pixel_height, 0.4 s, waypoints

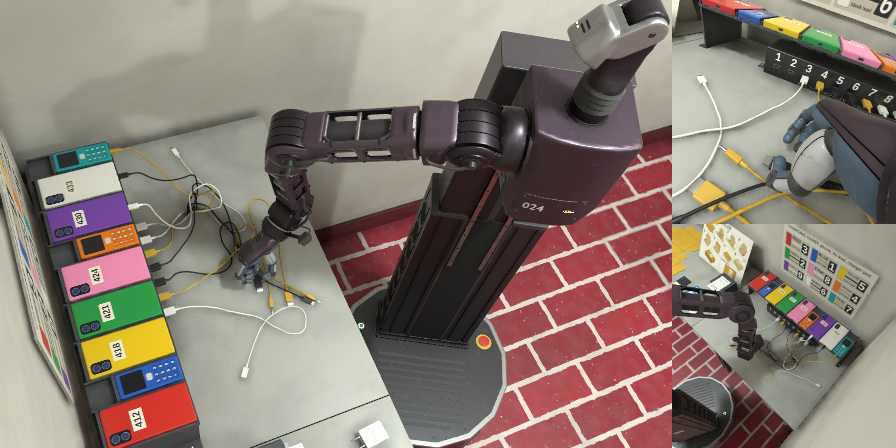R 8 1424 728, 12 90 -41, -93 -4 -35, 9, tips 14 24 90, 15 55 91, 5 37 62, -8 34 55, -18 33 49. Base. Camera 1450, 11 84 53, 99 -12 0

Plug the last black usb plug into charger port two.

R257288001500501501503t500498501i500501501m500500500r500500500l500500500 B500500500
